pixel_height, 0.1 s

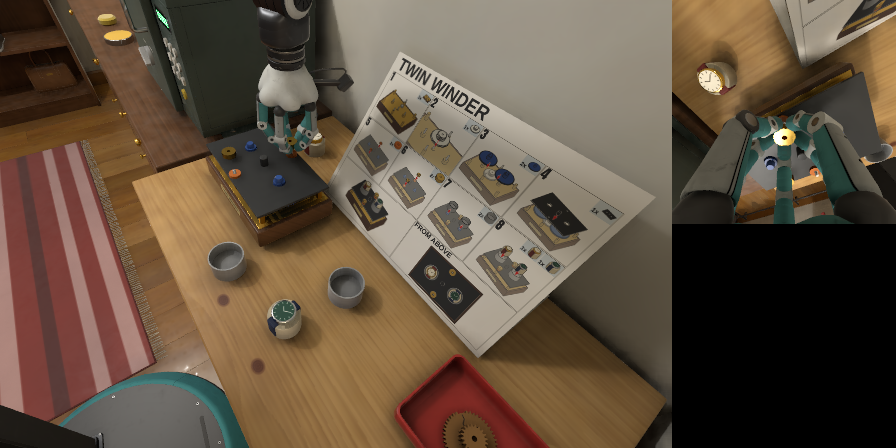R -66 394 550, 0 100 0, -76 0 -65, 20, tips 0 -16 146, 16 -5 147, 11 15 146, -11 16 147, -17 -5 146. Camera 505, 4 76 65, 100 -5 0

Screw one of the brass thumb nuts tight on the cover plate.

R290140111500500500485t500506496i488504493m492490494r509490494l511505494
